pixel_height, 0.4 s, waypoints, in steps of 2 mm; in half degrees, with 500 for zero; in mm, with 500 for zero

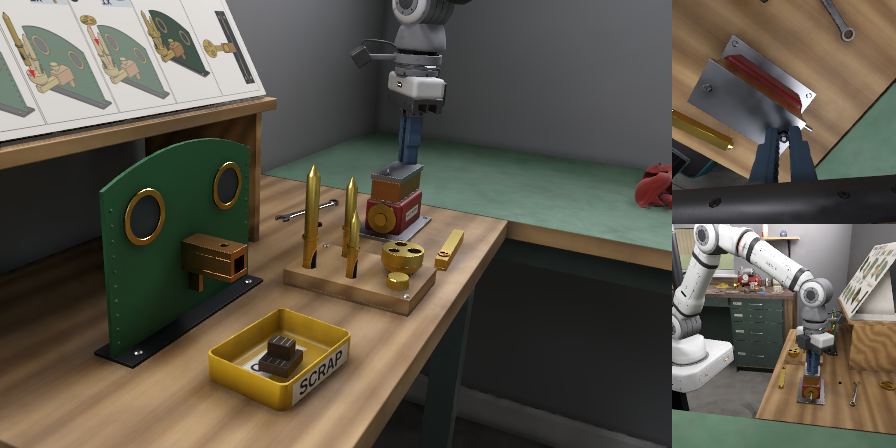R 124 206 932, 0 100 0, -25 1 97, 9. Camera 1132, 2 33 94, 100 -6 0

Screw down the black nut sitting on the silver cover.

R407154463500599500491
